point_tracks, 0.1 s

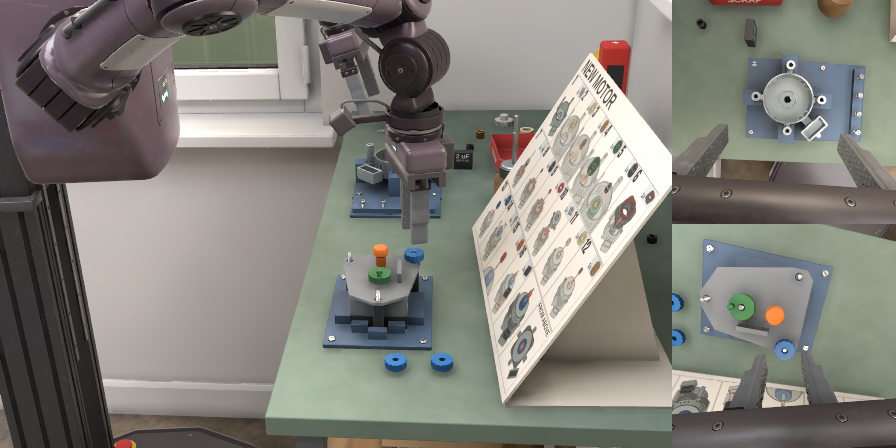R 98 3 1077, 4 90 43, -18 -42 89, 34. L 53 -204 1411, 33 87 37, -14 43 -89, 110. Base. Camera 571, -4 -90 -43
0: (413.5, 133.9, 1.025)
1: (419.2, 234.5, 1.053)
2: (408.0, 216.5, 1.101)
10: (343.2, 27.8, 1.367)
11: (363.4, 110.3, 1.352)
12: (371.6, 86.4, 1.469)
base: (0.000, 0.000, 0.000)

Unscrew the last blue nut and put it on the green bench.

0: (413.3, 134.4, 1.026)
1: (418.7, 234.9, 1.054)
2: (408.0, 216.7, 1.101)
10: (343.2, 27.7, 1.366)
11: (363.4, 110.4, 1.352)
12: (371.6, 86.4, 1.468)
